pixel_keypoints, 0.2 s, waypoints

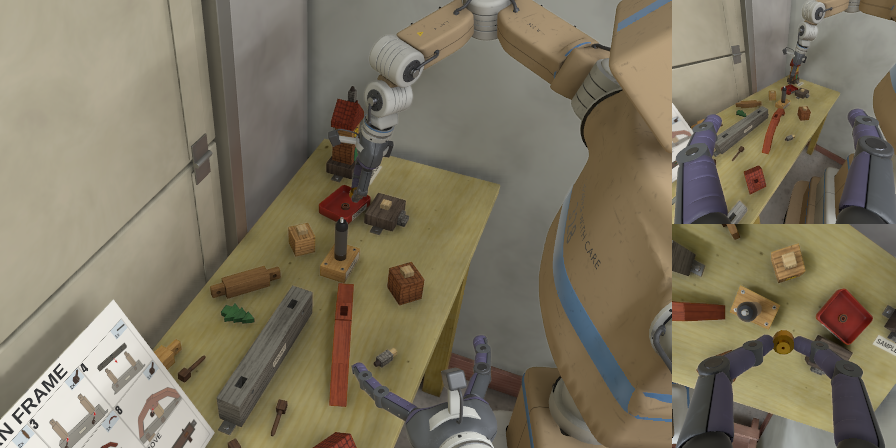R 41 -70 1410, -23 69 69, -1 -71 70, 17, tips 0 -18 146, 0 16 146. L 101 160 814, -17 -46 87, 98 -20 9, 126, tips 0 75 146, 0 -74 147. Base. Camera 1035, 3 -76 -65

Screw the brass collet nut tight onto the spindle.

R516389485511466487508456480t500514494i500478491 L616809500642680500524720500
